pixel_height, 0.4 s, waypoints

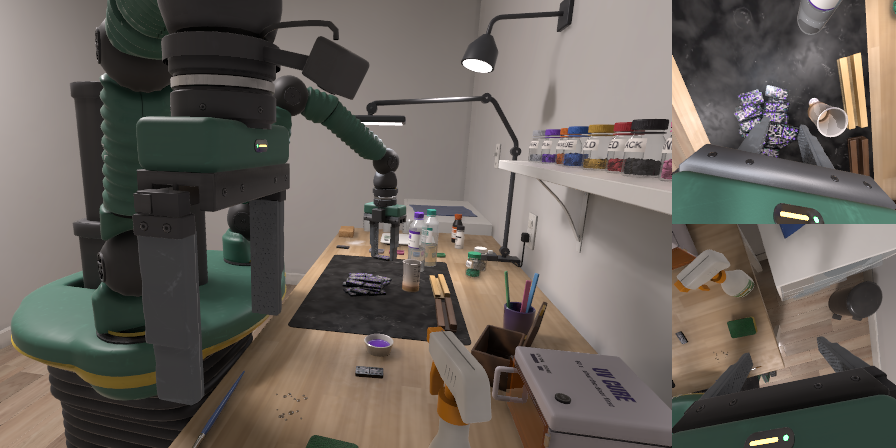R -71 133 262, 0 100 0, -24 0 -97, 110. L 144 309 1095, 3 100 1, 81 -1 -59, 49. Base. Camera 407, 0 20 98, 100 -2 0

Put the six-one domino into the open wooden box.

R232330274500500500500 L406260111501550496490 B500500500
